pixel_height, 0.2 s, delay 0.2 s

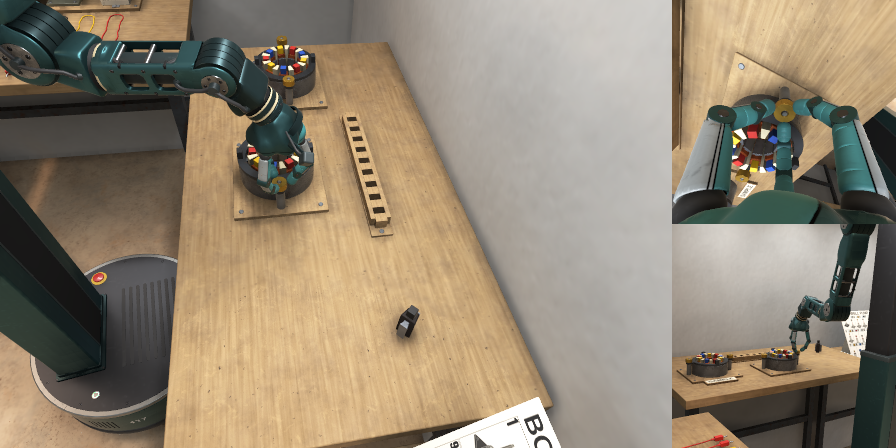R -78 576 560, 0 100 0, -99 0 -13, 26, tips 0 -21 152, 18 11 151, -19 11 152. Base. Camera 665, 4 78 62, 100 -5 0

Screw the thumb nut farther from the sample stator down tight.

R278177091500500501509t500494501i504503501m496503500 B500500500
